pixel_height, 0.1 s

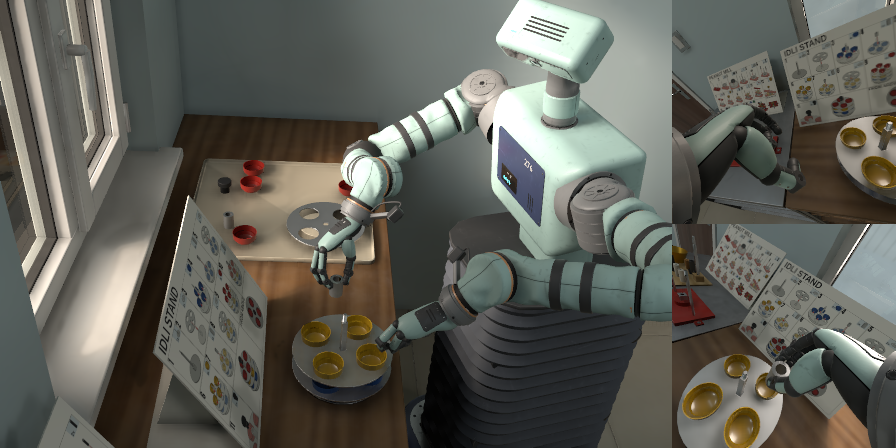R 44 871 1043, 12 93 -36, -94 0 -33, 19, tips 13 25 105, 18 55 105, 3 56 105. L 141 837 852, -22 93 30, 86 4 50, 26, tips 14 -13 91, 13 -66 91, 5 -36 62. Base. Camera 1070, 3 58 81, 100 -5 0

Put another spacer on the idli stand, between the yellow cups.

R344294195500493500485t500510498i500494499m501497499 L398343233500500500501t500500500i499500500m500499499 B500500500
